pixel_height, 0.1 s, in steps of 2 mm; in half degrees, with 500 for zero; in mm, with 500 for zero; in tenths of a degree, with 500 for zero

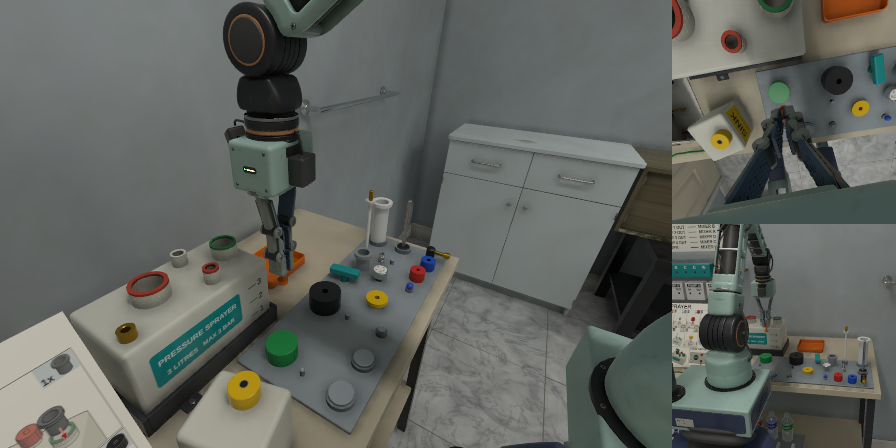R -72 275 396, 1 100 0, 44 0 90, 5. Base. Camera 1232, 2 47 88, 100 -3 0

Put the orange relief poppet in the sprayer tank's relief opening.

R246238491500500500495 B500500500
